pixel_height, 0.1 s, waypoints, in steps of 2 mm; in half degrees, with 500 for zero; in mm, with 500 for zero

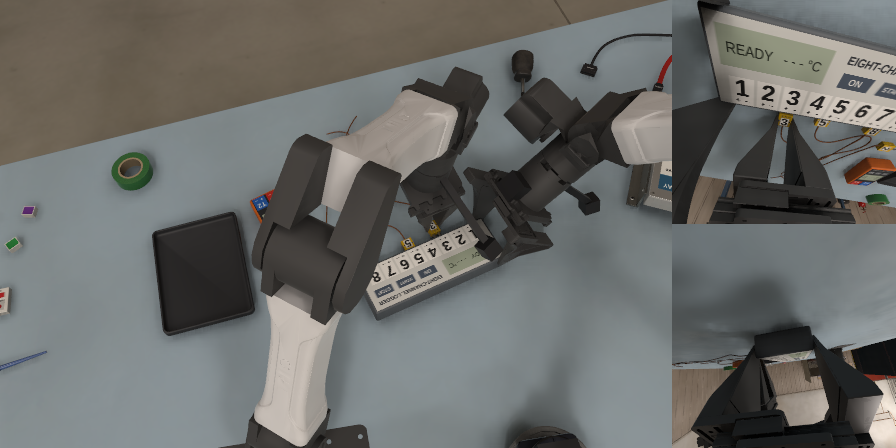R 156 795 420, -65 71 -27, 39 1 -92, 70. L 74 796 448, -8 98 19, -92 0 -40, 15. Camera 1670, -7 87 49, 100 8 0

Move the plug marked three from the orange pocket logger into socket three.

R491237437500500500490 L431224437500500501491
